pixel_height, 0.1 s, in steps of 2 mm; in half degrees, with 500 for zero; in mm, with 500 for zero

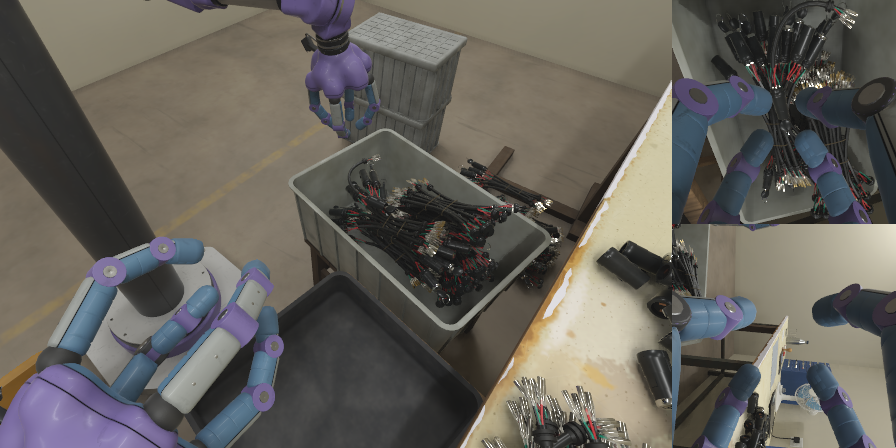R -97 293 170, 37 12 92, 66 -73 -18, 66, tips 0 -43 179, 43 0 179, 0 43 179, -43 0 179. L 24 509 725, 16 98 9, 18 -12 98, 33, tips 0 26 179, 27 0 179, 0 -27 179, -27 0 179. Camera 1195, 0 76 64, 100 0 0

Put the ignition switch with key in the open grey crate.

done
